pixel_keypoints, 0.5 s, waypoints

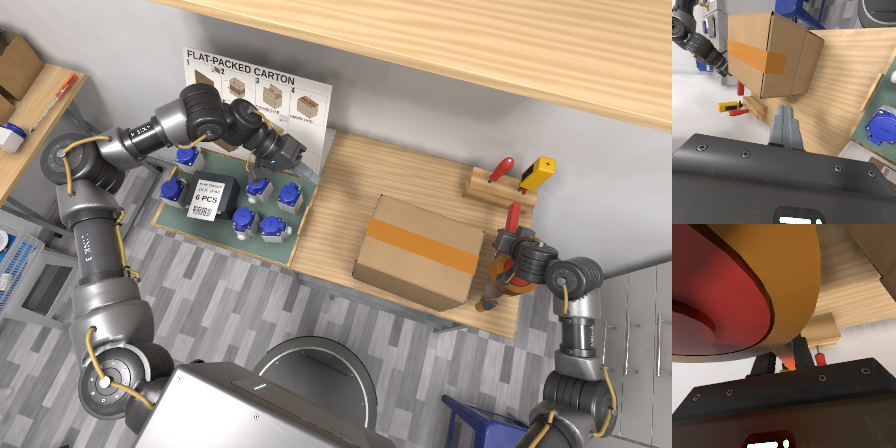R 459 28 991, 17 -26 95, -96 -28 9, 22. L -51 -103 864, 70 49 52, -60 3 80, 0. Base. Camera 1046, 1 -33 -94

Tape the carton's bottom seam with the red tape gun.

R671548580662529572655525570 L436386500474433503481431496 B500500500
